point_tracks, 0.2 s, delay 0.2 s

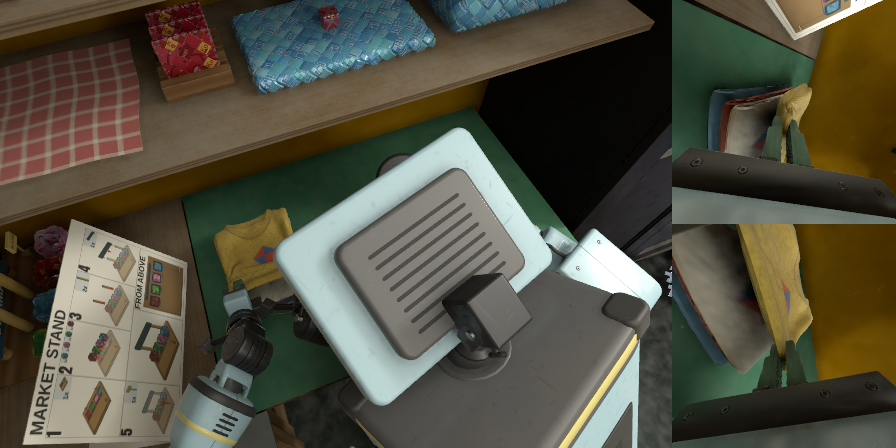R -90 98 962, -26 -44 86, -21 -84 -49, 8. L -218 144 942, -27 -42 86, -20 -85 -48, 8. Base. Camera 980, -4 -52 -86
0: (306.7, 296.2, 0.859)
1: (297.5, 270.3, 0.969)
2: (294.5, 260.8, 0.955)
10: (242.7, 320.1, 0.838)
11: (236.6, 282.0, 0.935)
12: (240.4, 291.6, 0.949)
base: (0.000, 0.000, 0.000)

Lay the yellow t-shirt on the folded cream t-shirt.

0: (309.5, 305.0, 0.860)
1: (300.5, 278.8, 0.971)
2: (297.6, 269.7, 0.958)
10: (246.4, 329.5, 0.840)
11: (240.1, 291.3, 0.938)
12: (243.9, 300.8, 0.951)
base: (0.000, 0.000, -0.001)
